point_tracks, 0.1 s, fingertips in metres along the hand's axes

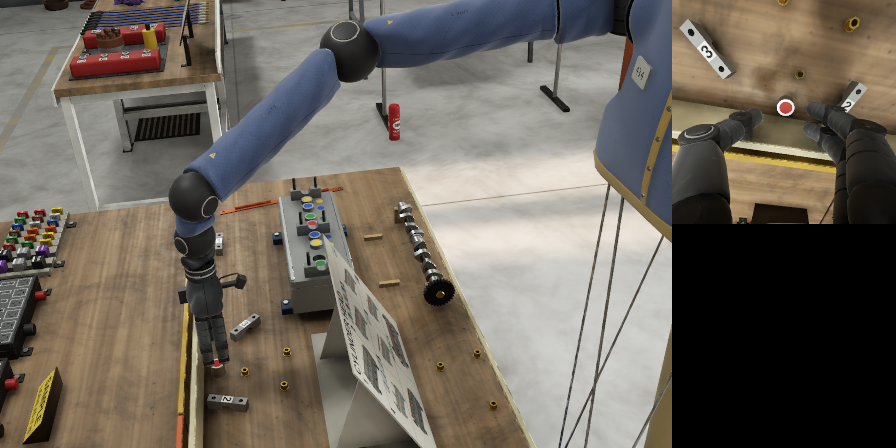R -252 248 1536, 5 85 53, 25 50 -83, 56, tips 0 -40 177, 15 38 178, -15 38 178. Base. Camera 1081, -5 -85 -52
0: (204.4, 297.3, 1.472)
1: (210.4, 332.1, 1.567)
2: (214.6, 355.6, 1.504)
3 thumb: (0.000, -0.040, 0.177)
4 index: (0.015, 0.038, 0.178)
5 middle: (-0.015, 0.038, 0.178)
base: (0.000, 0.000, 0.000)

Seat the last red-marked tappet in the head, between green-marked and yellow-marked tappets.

0: (204.9, 298.9, 1.475)
1: (210.9, 334.0, 1.569)
2: (215.0, 356.8, 1.508)
3 thumb: (0.000, -0.038, 0.177)
4 index: (0.015, 0.036, 0.178)
5 middle: (-0.015, 0.036, 0.178)
